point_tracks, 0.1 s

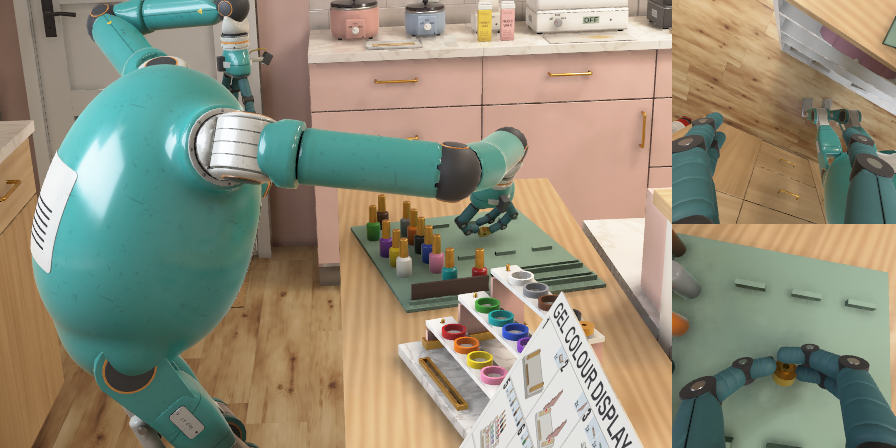R 289 12 2040, -10 66 75, 91 -25 34, 9, tips 0 -16 129, 12 2 129, -12 18 131. L -208 -237 2222, 4 94 34, 42 30 -86, 126, tips 0 75 145, 12 -74 147, -12 -74 147. Base. Camera 750, -4 -94 -34
0: (492.9, 188.0, 1.951)
1: (473.4, 230.8, 2.035)
2: (486.0, 227.1, 2.046)
3: (0.000, -0.016, 0.129)
4: (0.012, 0.002, 0.129)
5: (-0.012, 0.018, 0.131)
10: (235.4, 59.4, 2.181)
11: (251.0, 121.3, 2.160)
12: (228.4, 107.6, 2.285)
13: (0.000, 0.075, 0.145)
14: (0.012, -0.074, 0.147)
15: (-0.012, -0.074, 0.147)
base: (0.000, 0.000, 0.000)

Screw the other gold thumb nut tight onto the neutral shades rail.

0: (487.9, 182.6, 1.963)
1: (474.9, 231.7, 2.035)
2: (483.6, 229.4, 2.042)
3: (0.000, -0.012, 0.128)
5: (-0.012, 0.010, 0.127)
10: (235.4, 59.5, 2.182)
11: (251.0, 121.3, 2.160)
12: (228.4, 107.7, 2.285)
